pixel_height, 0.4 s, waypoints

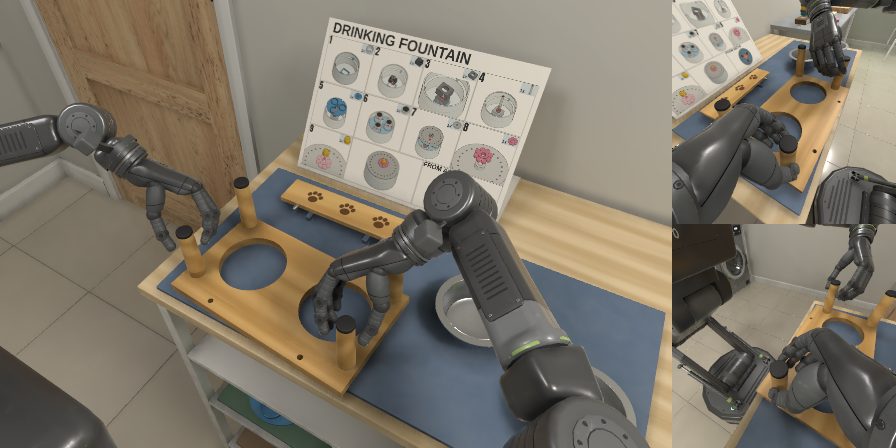R -1 579 369, -21 82 -53, -93 0 37, 38, tips 15 20 124, 21 73 126, 4 74 126, -13 74 122, -28 75 109. L -248 580 539, 15 82 -56, -97 0 -26, 37, tips 15 -21 124, 21 -73 126, 4 -73 125, -13 -74 122, -27 -76 110. Base. Camera 681, -2 71 70, 100 2 0

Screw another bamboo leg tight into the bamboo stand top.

R346329104500500500468t500514500i500485499m500488499r500486500l500487500 L186238102500500500489t500495500i500508500m500507500r500509500l500507499 B500501500
